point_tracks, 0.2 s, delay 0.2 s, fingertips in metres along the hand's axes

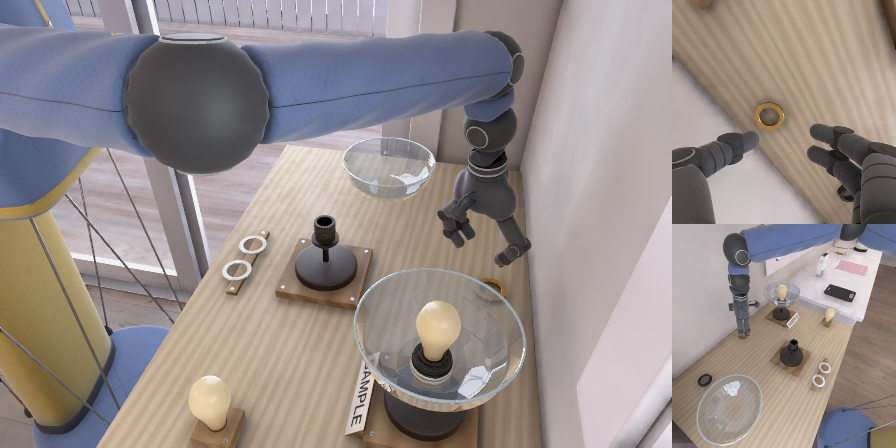R 268 45 923, 15 72 68, -62 -46 63, 60, tips 0 -42 168, 15 41 169, -15 41 169. Base. Camera 713, -1 -78 -63
0: (484.1, 197.9, 0.842)
1: (499.1, 258.3, 0.897)
2: (463.8, 236.9, 0.948)
3 thumb: (0.000, -0.042, 0.168)
4 index: (0.015, 0.041, 0.169)
5 middle: (-0.015, 0.041, 0.169)
base: (0.000, 0.000, 0.000)

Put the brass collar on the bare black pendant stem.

0: (503.1, 212.8, 0.851)
1: (505.6, 278.0, 0.898)
2: (478.4, 250.1, 0.956)
3 thumb: (0.000, -0.042, 0.169)
